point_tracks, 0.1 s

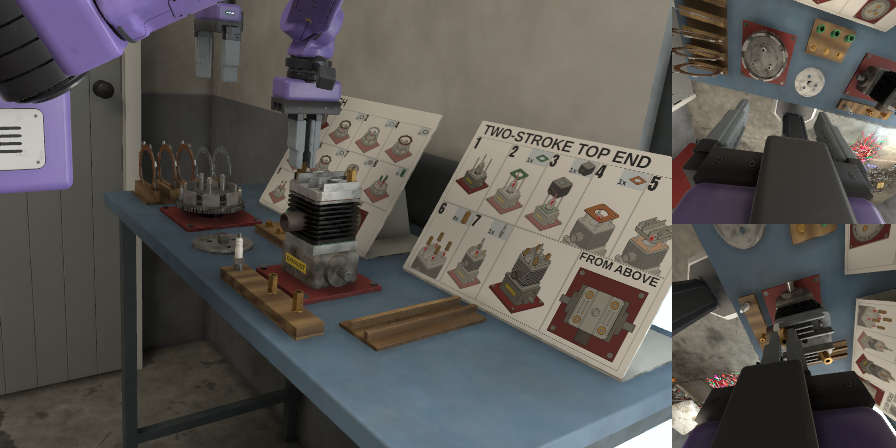R -52 -101 957, -8 95 29, 87 -7 50, 12. L -225 -282 1150, -8 96 28, 61 27 -75, 94. Base. Camera 371, 8 -96 -28
0: (306.6, 79.7, 0.923)
1: (292.0, 158.7, 0.949)
2: (310.4, 158.2, 0.965)
10: (216.8, 4.4, 1.117)
11: (229.5, 74.8, 1.107)
12: (201.4, 69.6, 1.192)
base: (0.000, 0.000, 0.000)

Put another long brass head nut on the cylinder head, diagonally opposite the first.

0: (306.9, 79.8, 0.923)
1: (295.0, 157.8, 0.958)
2: (307.7, 159.1, 0.957)
10: (217.0, 4.5, 1.117)
11: (229.8, 74.9, 1.107)
12: (201.6, 69.7, 1.193)
